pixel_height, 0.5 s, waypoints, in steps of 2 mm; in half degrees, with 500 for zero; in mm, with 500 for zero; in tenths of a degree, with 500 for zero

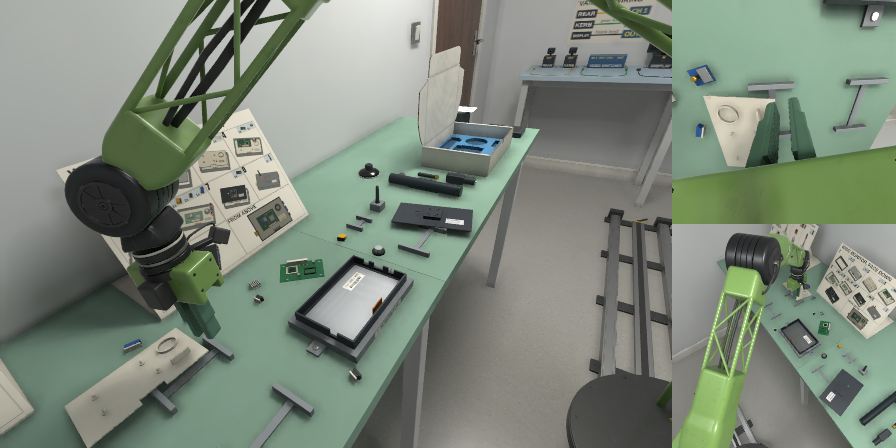R -220 391 348, 13 99 -4, 93 -14 -35, 14. Base. Camera 1246, -4 52 85, 100 8 0

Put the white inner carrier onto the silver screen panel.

R170348424498535499500 B500500500
